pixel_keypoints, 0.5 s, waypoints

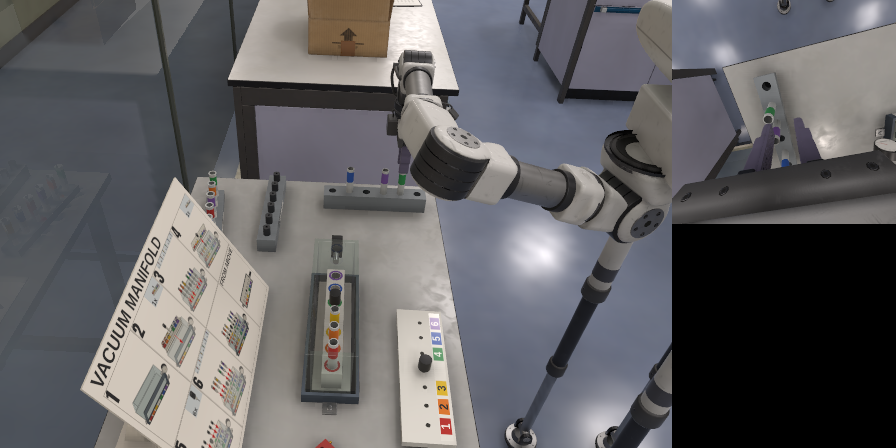R 149 -135 1246, -4 77 64, -3 64 -77, 28. Base. Camera 827, 3 -77 -64

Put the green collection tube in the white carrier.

R573334520566397519567414520 B500500500
